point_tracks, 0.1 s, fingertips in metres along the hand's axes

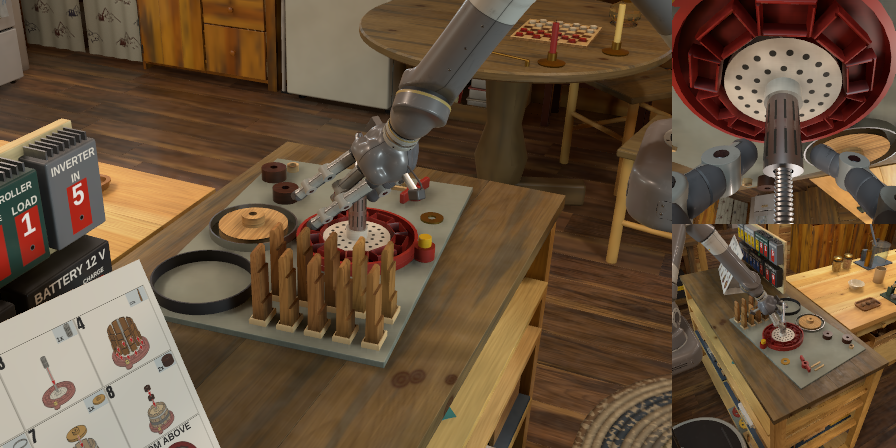R 42 -49 1579, -34 53 78, -83 22 -52, 43, tips 0 -34 176, 30 113 167, 0 32 178, -30 115 165. Base. Camera 806, 1 -89 -46
0: (384.4, 156.4, 1.486)
1: (372.6, 191.9, 1.595)
2: (344.0, 199.1, 1.563)
3 thumb: (0.000, -0.034, 0.176)
4 index: (0.030, 0.113, 0.167)
5 middle: (0.000, 0.032, 0.178)
6 ring: (-0.030, 0.115, 0.165)
base: (0.000, 0.000, 0.000)

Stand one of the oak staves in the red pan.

0: (386.0, 153.4, 1.479)
1: (374.2, 189.2, 1.589)
2: (345.2, 196.4, 1.556)
3 thumb: (0.000, -0.034, 0.175)
4 index: (0.030, 0.124, 0.158)
6 ring: (-0.030, 0.123, 0.158)
